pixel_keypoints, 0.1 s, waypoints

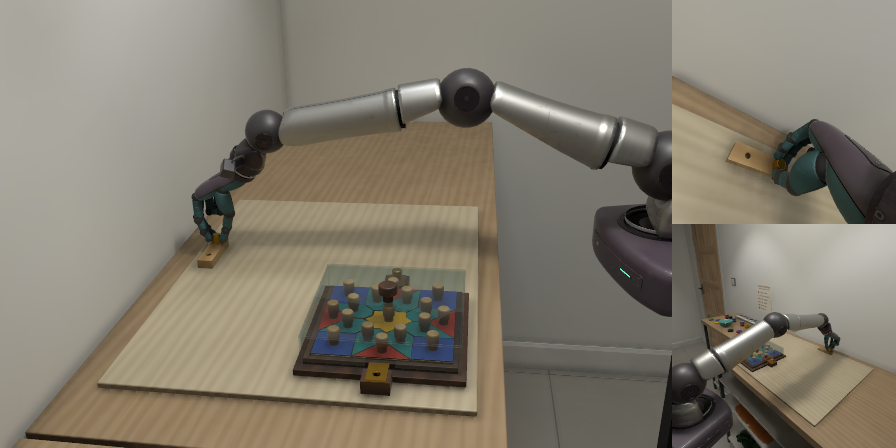R -229 18 1434, 2 92 40, -94 -12 33, 12, tips 15 31 125, 24 58 126, 6 58 126, -10 40 66, -21 39 59. Base. Camera 626, -4 -92 -40

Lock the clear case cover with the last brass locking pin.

R374420497384508499375506496t500508498i500495498m500498499r500500498l500500500 B499501500
